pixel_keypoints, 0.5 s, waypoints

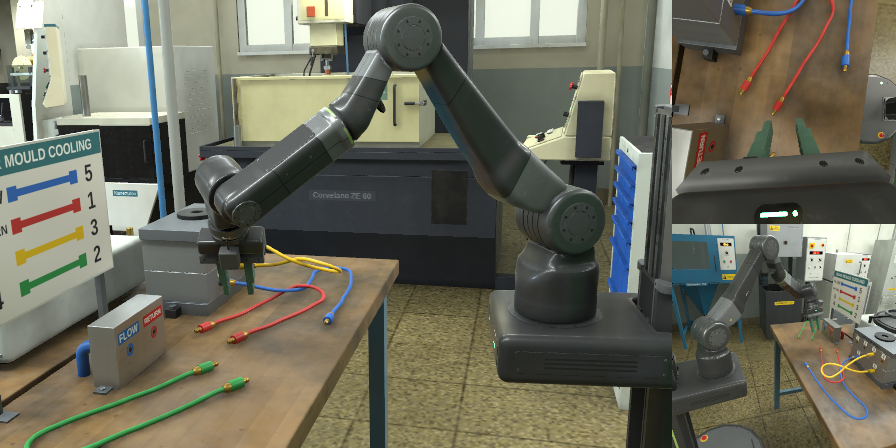R -176 113 1257, 3 80 60, 100 -1 -3, 33. Base. Camera 527, -3 -97 -23

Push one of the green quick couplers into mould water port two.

R359573399377650413399659386 B500500500
